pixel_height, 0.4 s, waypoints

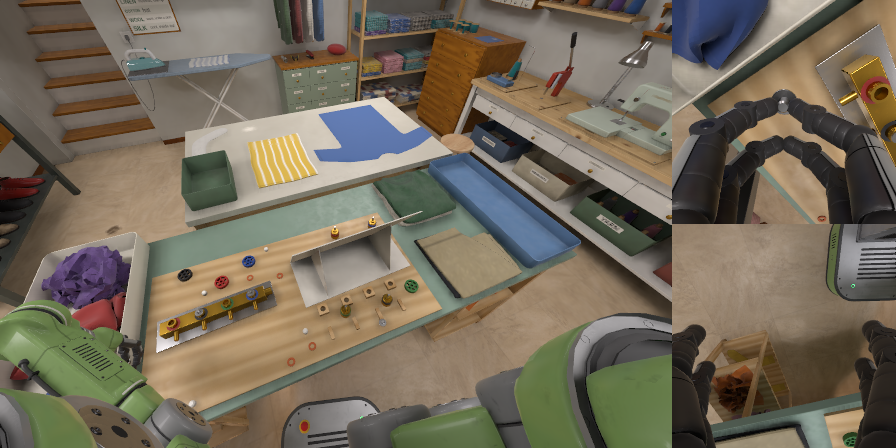R 487 669 47, 0 100 0, -99 0 -10, 126, tips 18 -74 147, 18 74 147, -18 74 147, -18 -74 147. L -514 684 131, 1 100 -1, 22 1 98, 7, tips 18 10 147, 18 -13 147, -18 -6 145, -18 6 145. Base. Camera 828, 0 76 65, 100 0 0

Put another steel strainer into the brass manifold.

R556404159i500500500m500500500r500500500 L182313144501500501493t500494498i500510496m500504498r500496498 B500500500
